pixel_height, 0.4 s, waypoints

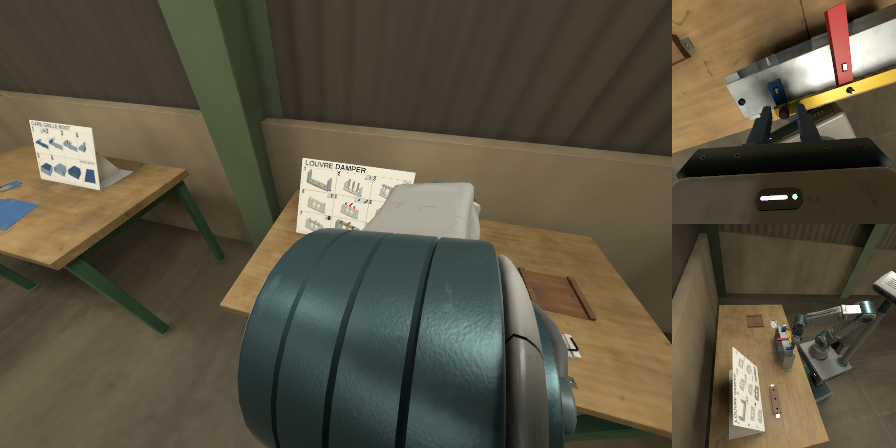R 200 483 300, 0 100 1, 86 0 -50, 32. Base. Camera 679, 0 69 72, 100 0 0

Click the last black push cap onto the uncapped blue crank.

R419275218500500500517
